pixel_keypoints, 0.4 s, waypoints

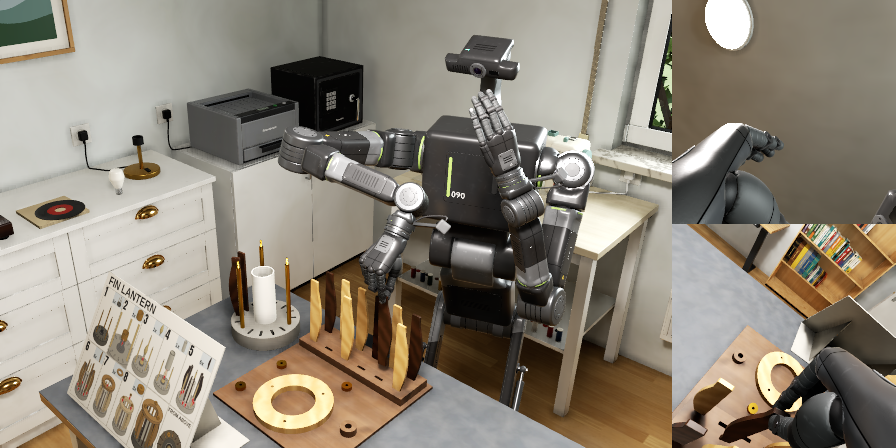R 106 160 1504, 0 91 42, -69 30 -66, 0, tips 14 37 125, 17 53 126, 6 44 64, -10 41 57, -22 41 52. L 329 -243 1475, -34 -82 47, 22 42 88, 96, tips 15 12 123, 21 -106 124, 4 -106 125, -13 -107 122, -28 -104 102. Base. Camera 1885, 0 -90 -44

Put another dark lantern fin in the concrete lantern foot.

R517506542519574540514578541t502513496i502488496m500501498r500503498l500501499 L675394501650353501649308501 B500500500
